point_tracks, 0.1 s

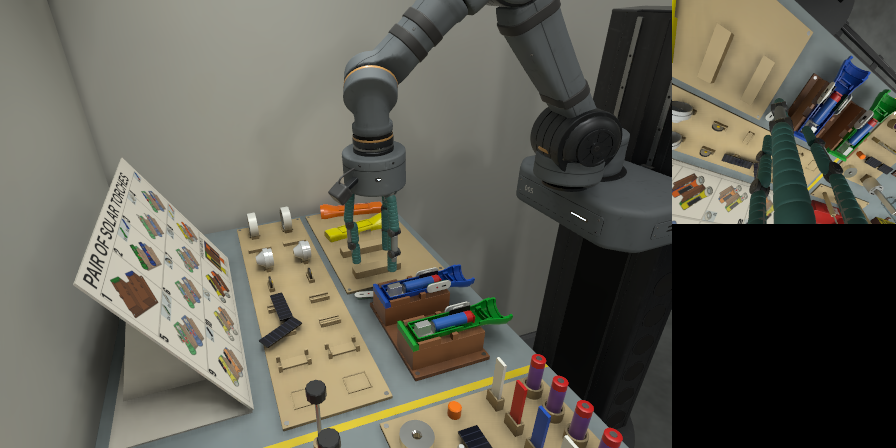R 75 54 786, 9 86 50, 100 -10 0, 62. Base. Camera 1324, -6 -88 -48
0: (374.4, 192.9, 0.726)
1: (354.4, 255.4, 0.786)
2: (400.0, 250.9, 0.786)
base: (0.000, 0.000, 0.000)

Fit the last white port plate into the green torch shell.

0: (368.1, 193.0, 0.718)
1: (347.9, 252.7, 0.786)
2: (393.7, 256.1, 0.766)
